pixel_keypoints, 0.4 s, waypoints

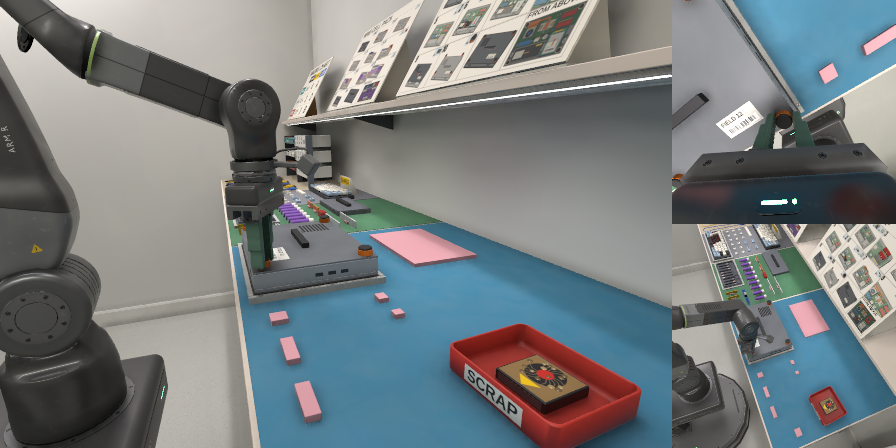R -117 52 584, 3 97 25, -19 25 -95, 25. Base. Camera 256, -3 -97 -24

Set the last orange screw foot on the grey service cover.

R419437503431543497420555506 B500500500
